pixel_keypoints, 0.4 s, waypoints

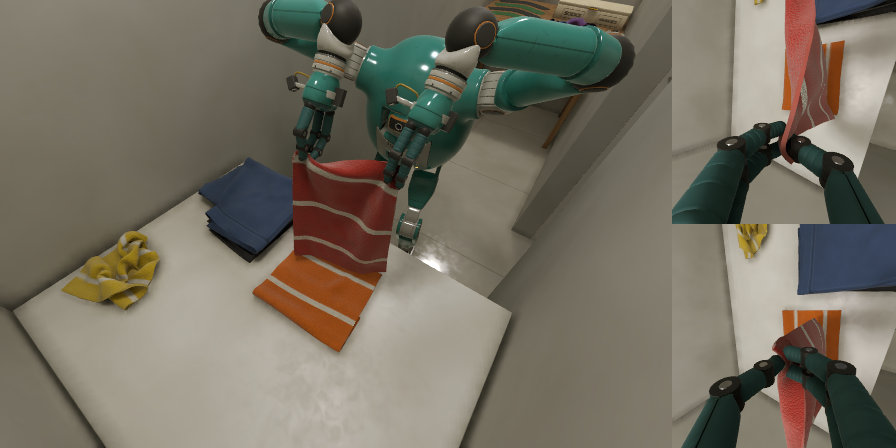R -61 -142 612, -30 89 33, 42 -19 89, 0, tips 0 -8 146, 12 7 146, -12 8 146. L 107 -82 540, -40 84 37, 43 -19 88, 0, tips 0 4 146, 12 -5 148, -12 -3 146. Base. Camera 1490, 2 -65 -76

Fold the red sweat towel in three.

R486302498466394499471395499t500529482i500479489m500479489 L593332498560431499558432499t500472481i500524486m500522487 B439507495
